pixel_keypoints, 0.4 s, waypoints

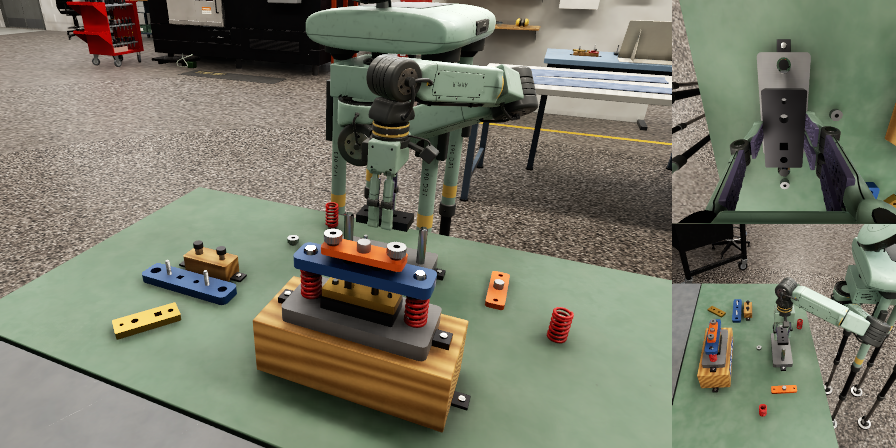R 93 -21 902, -1 89 46, -40 41 -82, 47. Base. Camera 505, 1 -89 -46

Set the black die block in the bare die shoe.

R551414516553493511542512520 B500500500
